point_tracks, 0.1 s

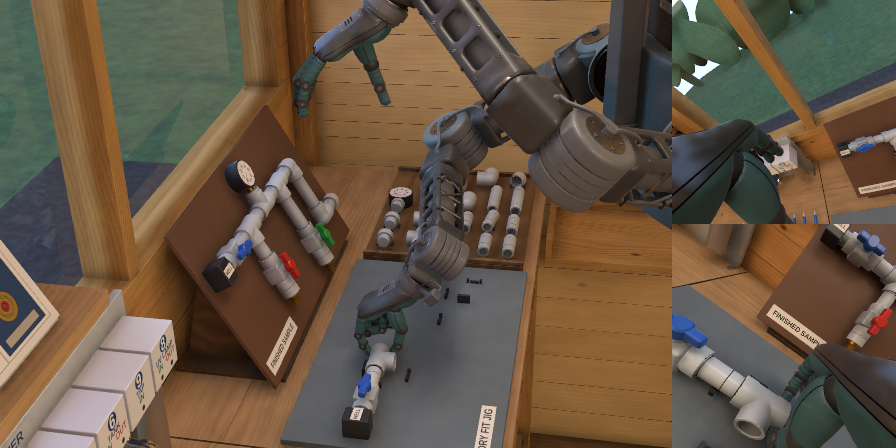R 79 221 1843, 4 88 47, -97 -7 21, 16, tips 15 25 124, 15 69 125, 6 44 63, -10 42 56. L 11 -176 1494, 5 88 47, 99 -9 6, 96, tips 15 12 123, 21 -106 124, 4 -106 125, -13 -107 122. Base. Camera 1107, -5 -88 -47
0: (378.0, 290.4, 1.787)
1: (389.8, 349.1, 1.839)
2: (369.5, 347.2, 1.847)
3: (0.015, 0.025, 0.124)
4: (0.015, 0.069, 0.125)
5: (0.006, 0.044, 0.063)
6: (-0.010, 0.042, 0.056)
10: (338.7, 18.1, 1.437)
11: (383.1, 96.4, 1.498)
12: (302.4, 103.1, 1.490)
13: (0.015, 0.012, 0.123)
14: (0.021, -0.106, 0.124)
15: (0.004, -0.106, 0.125)
16: (-0.013, -0.107, 0.122)
base: (0.000, 0.000, 0.000)

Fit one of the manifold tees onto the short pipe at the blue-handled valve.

0: (377.3, 292.1, 1.782)
1: (384.9, 350.6, 1.837)
2: (373.0, 349.4, 1.841)
3: (0.016, 0.040, 0.120)
4: (0.017, 0.054, 0.121)
10: (338.8, 18.1, 1.437)
11: (383.1, 96.4, 1.497)
12: (302.4, 103.1, 1.490)
